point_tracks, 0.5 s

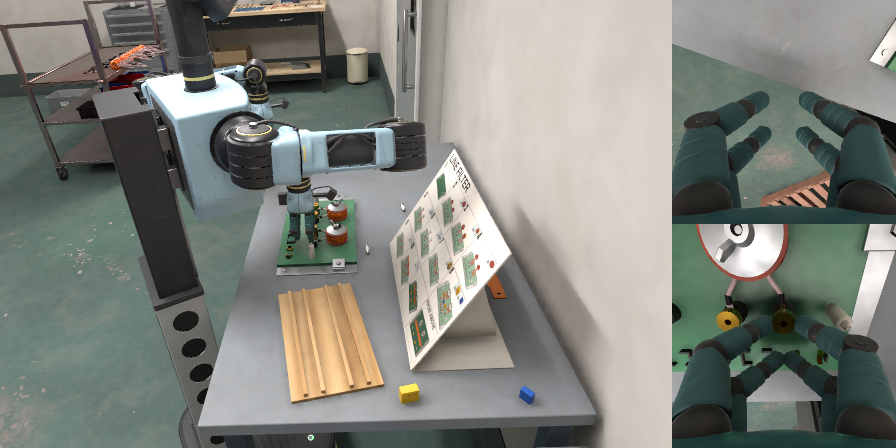R -81 26 1225, 6 85 52, -1 53 -85, 15, tips 19 -16 131, 19 16 131, -19 7 129, -19 -7 129. L -227 -261 1521, 5 85 52, 33 48 -81, 25, tips 19 20 131, 19 -20 131, -19 -20 131, -19 20 131. Base. Camera 713, -6 -85 -53
0: (298.6, 192.1, 1.162)
1: (303.9, 229.5, 1.240)
2: (303.0, 237.0, 1.210)
3: (0.019, -0.016, 0.131)
4: (0.019, 0.016, 0.131)
5: (-0.019, 0.007, 0.129)
6: (-0.019, -0.007, 0.129)
10: (259.0, 104.8, 1.458)
11: (265.7, 143.9, 1.503)
12: (262.8, 139.1, 1.539)
13: (0.019, 0.020, 0.131)
14: (0.019, -0.020, 0.131)
15: (-0.019, -0.020, 0.131)
16: (-0.019, 0.020, 0.131)
base: (0.000, 0.000, 0.000)

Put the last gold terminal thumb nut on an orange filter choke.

0: (298.7, 193.3, 1.163)
1: (304.1, 230.0, 1.244)
2: (303.0, 238.6, 1.209)
3: (0.019, -0.019, 0.131)
4: (0.019, 0.019, 0.131)
5: (-0.019, 0.010, 0.129)
6: (-0.019, -0.010, 0.129)
10: (259.0, 104.8, 1.458)
11: (265.6, 143.9, 1.503)
12: (262.8, 139.1, 1.539)
15: (-0.019, -0.020, 0.130)
